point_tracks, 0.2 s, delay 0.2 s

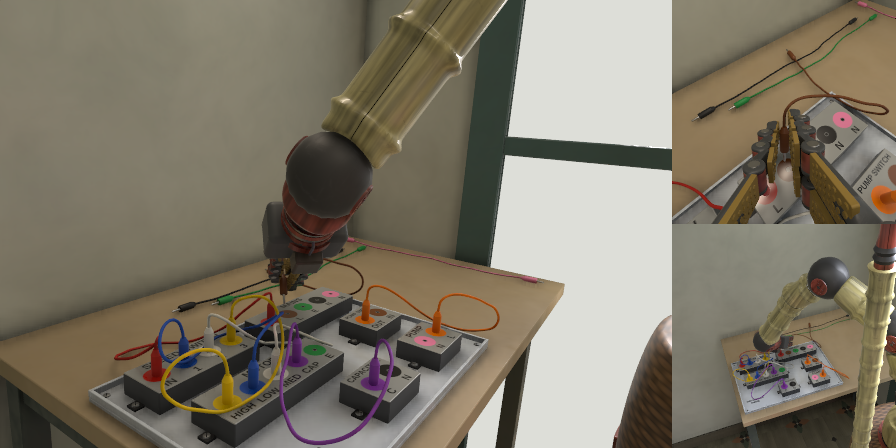R -75 71 706, -25 42 87, 96 -1 28, 10. Camera 316, 6 -97 -22
0: (298.4, 239.3, 0.602)
1: (273.1, 272.3, 0.702)
2: (293.5, 271.5, 0.711)

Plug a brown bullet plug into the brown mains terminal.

0: (302.1, 248.4, 0.599)
1: (279.6, 280.1, 0.700)
2: (293.3, 279.5, 0.706)
